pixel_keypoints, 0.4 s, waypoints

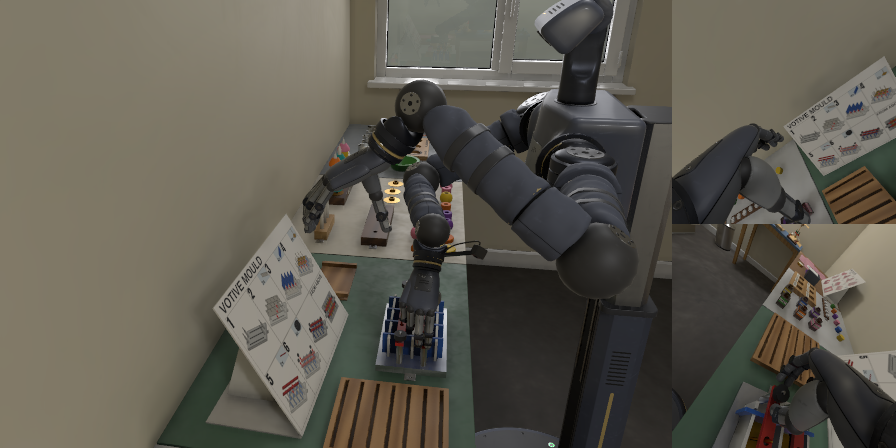R 188 234 1235, 0 91 42, -30 40 -86, 32, tips 14 23 124, 24 70 125, 7 70 125, -10 41 63, -22 40 56. L 21 -2 943, 1 91 41, 98 6 -16, 96, tips 15 12 123, 21 -106 124, 4 -106 125, -13 -107 122, -28 -104 102. Base. Camera 813, -1 -91 -41

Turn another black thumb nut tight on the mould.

R590589500580653501594676497t500500500i499501499m500499500r500500503l500500502 L512390500548500500477494500 B500500500
